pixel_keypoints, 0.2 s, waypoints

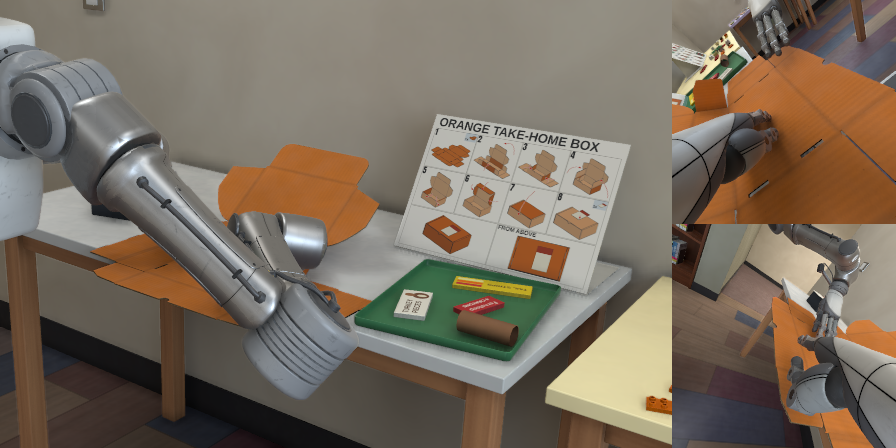R -151 168 1506, -11 90 42, -54 -41 73, 54, tips 29 91 95, 29 156 103, 5 165 110, -19 156 105. L -315 75 1805, -10 92 38, -79 -30 52, 40, tips 30 -105 101, 29 -154 106, 4 -169 106, -19 -156 105. Base. Camera 1394, 4 -95 -31

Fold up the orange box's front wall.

R387582481391694487370651488t500500502i500501498m500500500r500500500 L345485502330558502345572508t499500500i500504504m499531526r500500499 B500500500
